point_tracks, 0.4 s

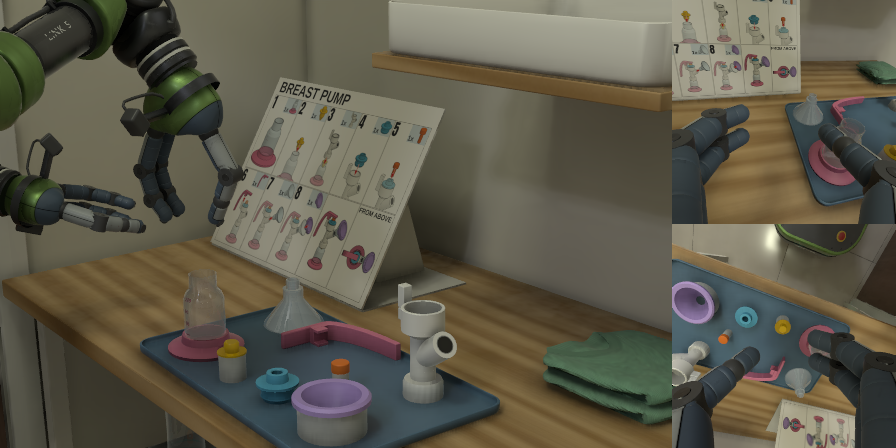R -156 -17 1220, 5 94 33, -87 -12 47, 42, tips 0 -30 145, 12 29 147, -12 29 147. L -271 -8 1447, 89 19 41, 36 25 -90, 61, tips 0 40 146, 12 -38 147, -12 -38 147. Base. Camera 1334, -2 -96 -27
0: (181.3, 99.2, 1.180)
1: (215.2, 210.3, 1.205)
2: (168.7, 203.8, 1.235)
3: (0.000, -0.030, 0.145)
4: (0.012, 0.029, 0.147)
5: (-0.012, 0.029, 0.147)
10: (32.1, 198.7, 1.398)
11: (131.5, 224.8, 1.410)
12: (119.6, 209.5, 1.483)
13: (0.000, 0.040, 0.146)
14: (0.012, -0.038, 0.147)
15: (-0.012, -0.038, 0.147)
base: (0.000, 0.000, 0.000)

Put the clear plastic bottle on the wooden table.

0: (183.1, 99.6, 1.182)
1: (216.9, 210.5, 1.207)
2: (170.2, 204.0, 1.237)
3: (0.000, -0.031, 0.146)
10: (33.8, 199.2, 1.400)
11: (133.1, 225.2, 1.412)
12: (121.0, 210.0, 1.485)
13: (0.000, 0.041, 0.145)
14: (0.012, -0.039, 0.147)
15: (-0.012, -0.039, 0.147)
base: (0.042, -0.084, 0.196)
